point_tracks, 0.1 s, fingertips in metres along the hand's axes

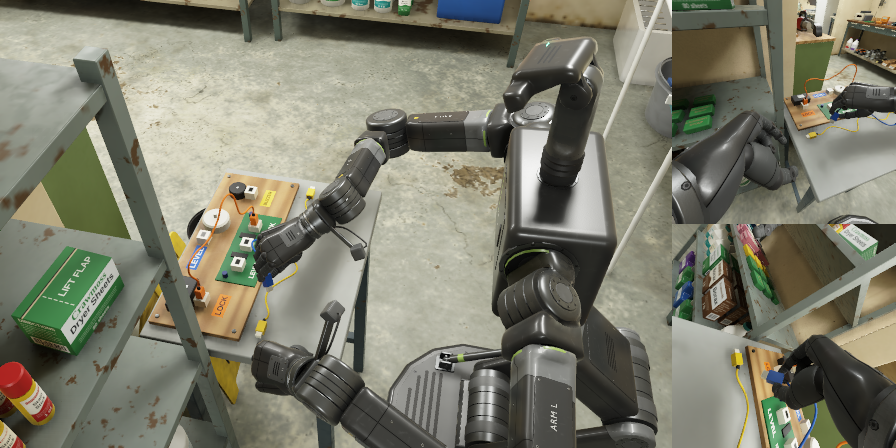R -140 104 1196, -44 57 69, -71 25 -66, 6, tips 15 31 124, 16 59 125, 7 44 67, -10 42 59, -22 41 53. L -80 216 989, 14 14 98, 98 16 -16, 23, tips 15 -20 125, 15 -74 126, 7 -43 74, -10 -40 66, -21 -39 60. Base. Camera 1910, -1 -68 -74
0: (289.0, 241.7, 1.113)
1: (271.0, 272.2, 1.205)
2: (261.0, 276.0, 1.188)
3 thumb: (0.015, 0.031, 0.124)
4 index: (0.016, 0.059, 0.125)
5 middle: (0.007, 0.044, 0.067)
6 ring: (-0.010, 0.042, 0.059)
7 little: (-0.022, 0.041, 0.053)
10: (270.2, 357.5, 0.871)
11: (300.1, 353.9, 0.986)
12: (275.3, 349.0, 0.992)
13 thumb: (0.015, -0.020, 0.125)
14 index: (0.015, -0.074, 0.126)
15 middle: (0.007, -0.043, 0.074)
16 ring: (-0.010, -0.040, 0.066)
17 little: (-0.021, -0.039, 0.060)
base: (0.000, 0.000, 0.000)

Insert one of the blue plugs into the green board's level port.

0: (291.0, 238.7, 1.127)
1: (264.0, 261.8, 1.216)
2: (257.7, 266.4, 1.202)
3 thumb: (0.016, 0.036, 0.122)
4 index: (0.017, 0.054, 0.124)
5 middle: (0.007, 0.044, 0.066)
6 ring: (-0.010, 0.042, 0.058)
7 little: (-0.021, 0.041, 0.053)
10: (270.3, 357.7, 0.871)
11: (300.2, 354.0, 0.985)
12: (275.4, 349.1, 0.992)
15 middle: (0.007, -0.043, 0.075)
16 ring: (-0.010, -0.040, 0.065)
